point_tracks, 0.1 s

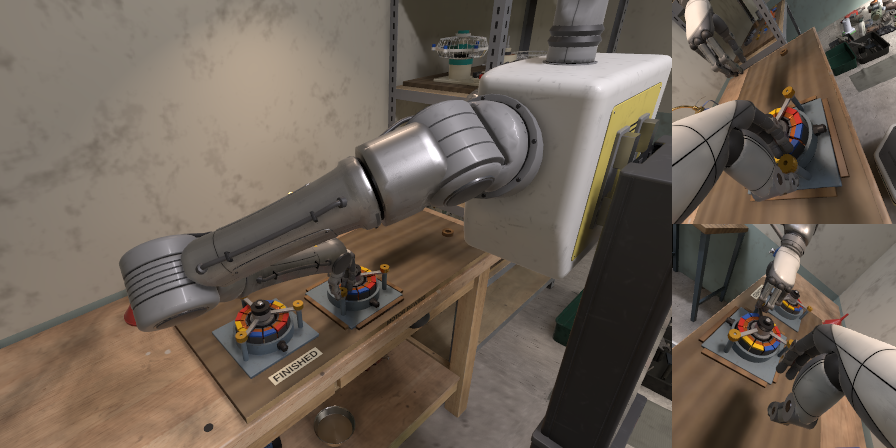R 132 -14 1154, 4 88 47, -80 31 -52, 40, tips 14 22 134, 25 79 136, 6 79 135, -11 44 71. L 16 162 979, 4 89 46, -47 42 -78, 28, tips 15 -28 134, 26 -72 136, 7 -73 135, -11 -43 71. Base. Camera 709, -4 -88 -47
0: (380.9, 179.8, 1.098)
1: (387.9, 215.2, 1.170)
2: (372.7, 221.5, 1.139)
3: (0.014, 0.022, 0.134)
4: (0.025, 0.079, 0.136)
5: (0.006, 0.079, 0.135)
6: (-0.011, 0.044, 0.071)
10: (339.8, 246.9, 0.924)
11: (337.1, 294.2, 0.961)
12: (346.0, 283.5, 0.998)
13: (0.015, -0.028, 0.134)
14: (0.026, -0.072, 0.136)
15: (0.007, -0.073, 0.135)
16: (-0.011, -0.043, 0.071)
base: (0.000, 0.000, 0.000)

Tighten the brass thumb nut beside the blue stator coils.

0: (381.0, 179.8, 1.098)
1: (388.0, 215.2, 1.170)
2: (372.7, 221.5, 1.139)
5: (0.007, 0.079, 0.135)
10: (339.6, 247.1, 0.922)
11: (341.3, 294.8, 0.958)
12: (341.4, 282.7, 1.000)
14: (0.025, -0.073, 0.136)
16: (-0.011, -0.044, 0.071)
